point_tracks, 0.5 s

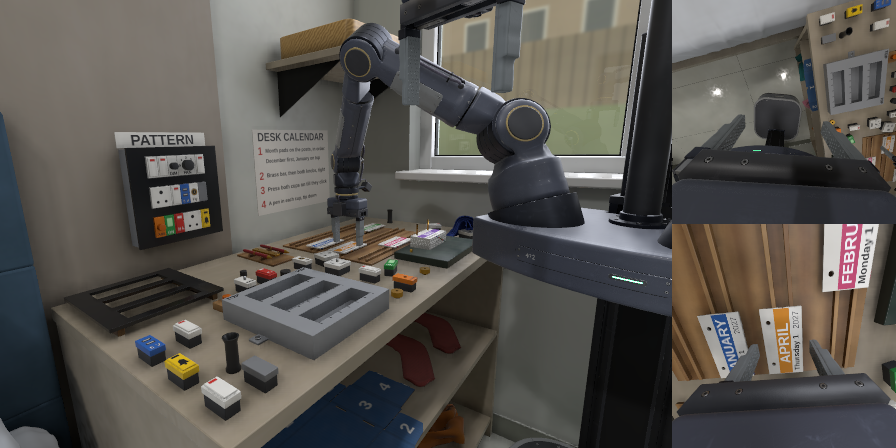R 34 45 1070, 3 98 21, 78 11 -62, 72. L 123 -146 397, 3 98 21, -54 -16 82, 110. Base. Camera 1093, -3 -98 -21
0: (345.8, 197.4, 1.044)
1: (334.5, 236.5, 1.098)
2: (359.9, 240.9, 1.041)
10: (454.1, -39.6, 0.371)
11: (407.1, 94.3, 0.450)
12: (506.0, 77.0, 0.343)
base: (0.000, 0.000, 0.000)

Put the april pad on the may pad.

0: (346.2, 201.8, 1.049)
1: (334.6, 240.4, 1.103)
2: (359.9, 245.2, 1.046)
10: (454.2, -39.5, 0.371)
11: (407.0, 94.3, 0.450)
12: (505.9, 77.2, 0.343)
